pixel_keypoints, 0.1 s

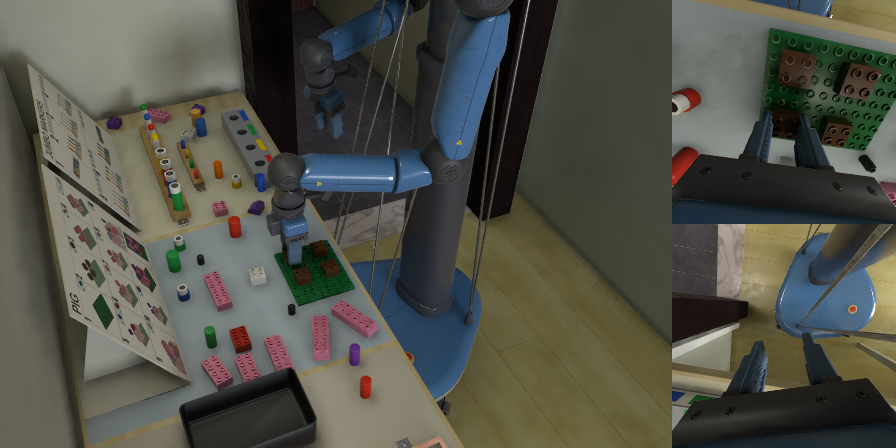R -16 -247 1732, 14 65 75, 68 49 -55, 46. L -97 64 1475, 0 75 67, 38 62 -69, 30. Base. Camera 1056, 0 -75 -67

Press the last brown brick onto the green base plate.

R485300499483347499501363499 L453481501461557497450529504 B500500500
